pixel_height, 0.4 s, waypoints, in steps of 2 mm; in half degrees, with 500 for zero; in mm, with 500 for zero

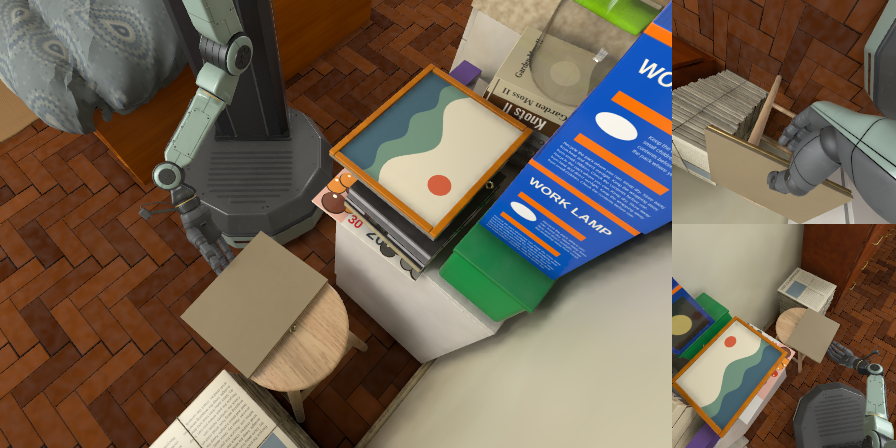R -295 979 322, 58 0 -81, 0 100 0, 49, tips 20 22 149, 27 90 150, 5 90 150, -16 91 146. Camera 1423, 1 91 41, 100 -1 0

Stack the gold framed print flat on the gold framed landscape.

R232280223500500500485t500507500i500491500m500491500r500491500
